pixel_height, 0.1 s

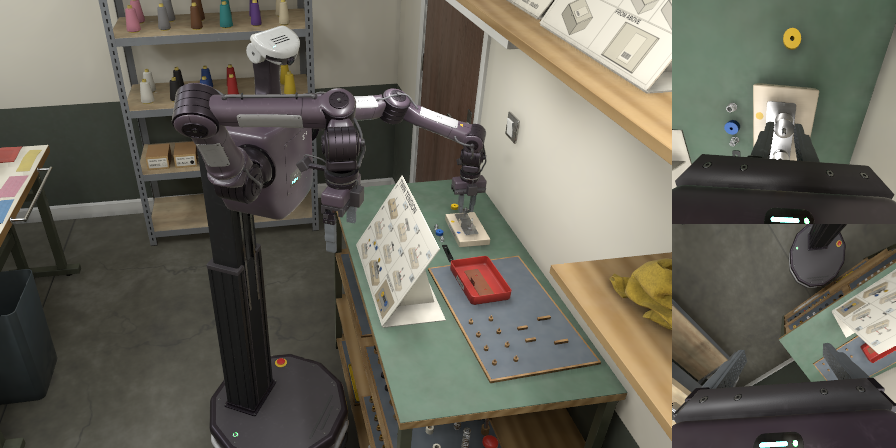R 5 741 1104, 0 100 0, 36 0 93, 110. L 451 1158 1865, 0 100 0, 99 0 12, 28. Base. Camera 1238, -1 55 84, 100 1 0

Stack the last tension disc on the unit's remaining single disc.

R341230496 L465208075500500500489 B500500500
